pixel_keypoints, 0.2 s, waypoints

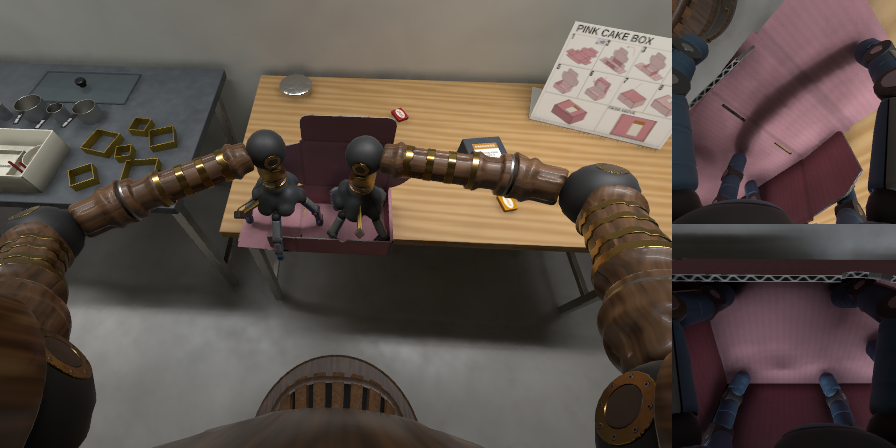R 58 0 916, -1 50 87, -68 -64 37, 141, tips 0 -80 179, 78 -2 178, 0 80 179, -76 -2 178. L -142 -11 913, 1 51 86, -100 -4 4, 178, tips 0 104 181, 108 0 179, -4 -94 184, -108 0 179. Base. Camera 809, 0 -51 -86

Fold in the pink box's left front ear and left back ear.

R521468517540532513499476516t500499501i508504502m500504500r489504502 L433452488405488488478492490t500497500i489500503m504497499r510500503 B500500500
